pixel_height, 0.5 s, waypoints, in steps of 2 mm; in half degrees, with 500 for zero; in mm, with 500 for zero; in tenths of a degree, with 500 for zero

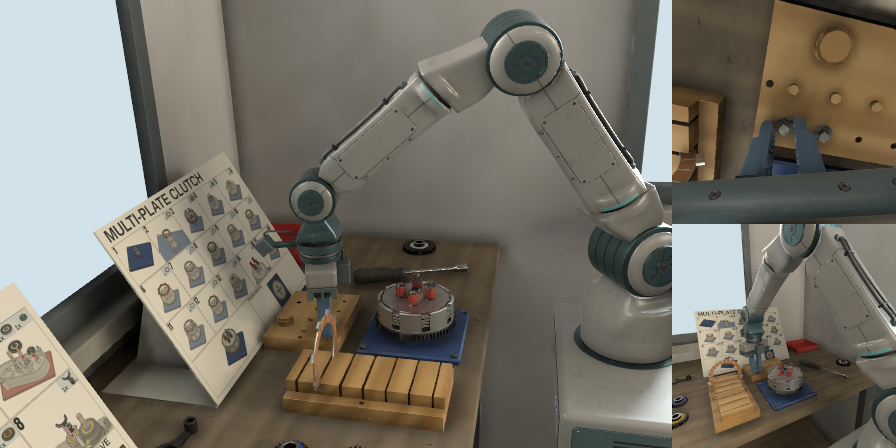R -47 542 975, 1 100 0, -2 0 100, 18. Base. Camera 1402, -2 35 94, 100 6 0

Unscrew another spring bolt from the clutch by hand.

R328311441500530500500 B500500500
